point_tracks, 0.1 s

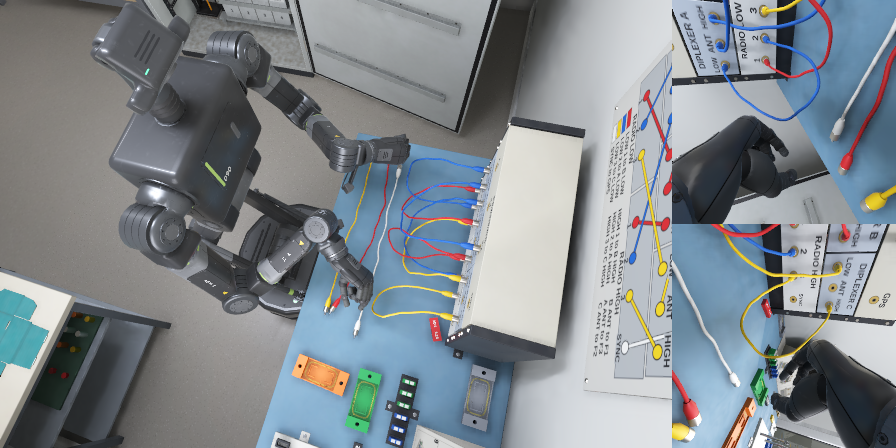R 46 201 1029, -11 93 34, 95 20 -23, 10, tips 15 29 124, 15 65 125, 7 43 74, -10 41 66, -22 39 60. L 180 -225 1184, 33 -47 82, -94 -27 22, 10, tips 15 -29 124, 15 -65 125, 6 -44 74, -10 -40 66, -21 -39 60. Base. Camera 1150, -12 -34 -93
0: (359.5, 259.9, 0.988)
1: (347.5, 301.4, 1.032)
2: (359.0, 304.3, 1.026)
3: (0.015, 0.029, 0.124)
4: (0.015, 0.065, 0.125)
5: (0.007, 0.043, 0.074)
6: (-0.010, 0.041, 0.066)
7: (-0.022, 0.039, 0.060)
10: (387.6, 159.6, 1.086)
11: (391.9, 144.1, 1.187)
12: (402.0, 146.5, 1.181)
13: (0.015, -0.029, 0.124)
14: (0.015, -0.065, 0.125)
15: (0.006, -0.044, 0.074)
16: (-0.010, -0.040, 0.066)
17: (-0.021, -0.039, 0.060)
base: (0.000, 0.000, 0.000)

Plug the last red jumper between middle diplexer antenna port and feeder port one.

0: (357.1, 262.6, 1.006)
1: (339.9, 300.1, 1.056)
2: (350.4, 304.8, 1.048)
4: (0.015, 0.064, 0.125)
7: (-0.021, 0.039, 0.060)
10: (386.6, 163.7, 1.108)
11: (387.1, 147.9, 1.211)
12: (397.1, 149.2, 1.206)
16: (-0.010, -0.040, 0.065)
